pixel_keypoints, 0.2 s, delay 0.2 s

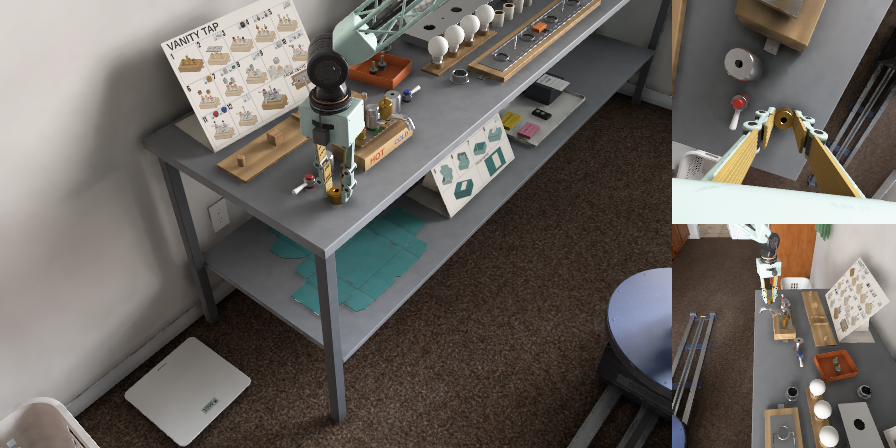R 1 -84 1553, 5 72 69, 89 28 -36, 36. Base. Camera 1842, -5 -72 -69

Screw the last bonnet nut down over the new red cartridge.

R497377493490434492508443494 B500500500
